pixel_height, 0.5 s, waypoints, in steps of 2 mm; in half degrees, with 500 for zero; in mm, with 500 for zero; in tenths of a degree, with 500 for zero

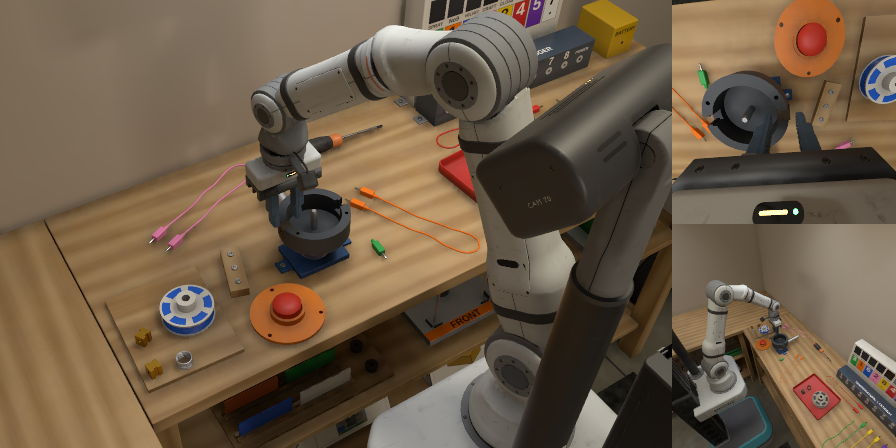R -61 943 960, 0 100 1, -85 1 -53, 30. Base. Camera 1920, 2 71 71, 100 -2 0

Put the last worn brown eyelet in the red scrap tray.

R285226474500500500500 B500500500
